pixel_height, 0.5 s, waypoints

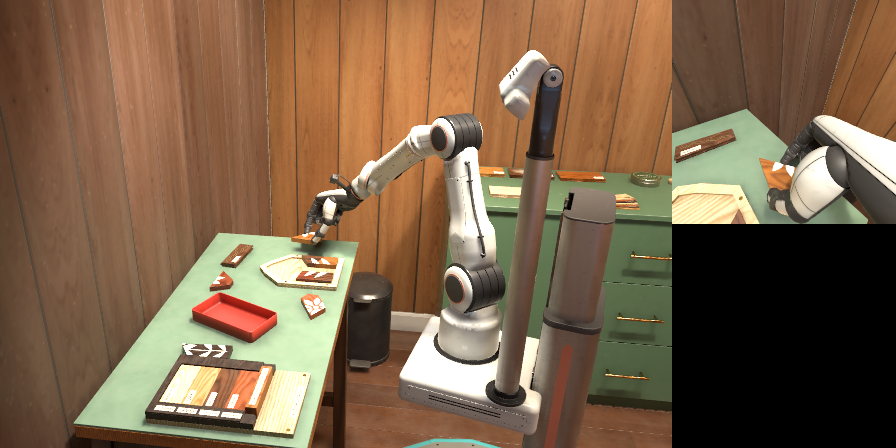R -69 815 1799, -46 86 -20, -40 0 92, 27, tips 22 33 177, 21 99 178, 9 63 89, -14 60 80, -31 59 72. Base. Camera 874, 0 40 92, 100 -1 0

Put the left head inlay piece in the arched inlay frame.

R304238065504508485485t501512498i502488498m500501499r500501499l501500500 B500500500
